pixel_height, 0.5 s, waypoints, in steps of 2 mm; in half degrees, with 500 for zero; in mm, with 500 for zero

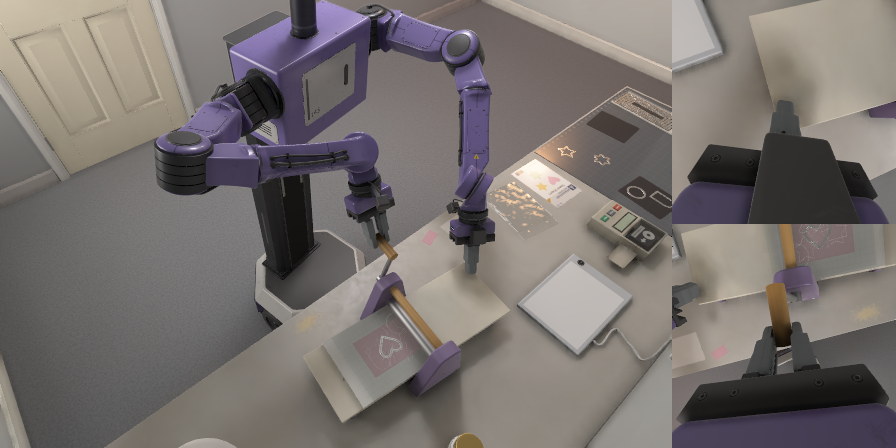R 94 778 591, 24 91 -34, -85 2 -53, 22. L 332 899 593, 7 85 -52, -99 0 -13, 0. Camera 1832, 0 78 63, 100 0 0

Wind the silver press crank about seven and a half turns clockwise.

R342274495498500502491 L467272455503501501500
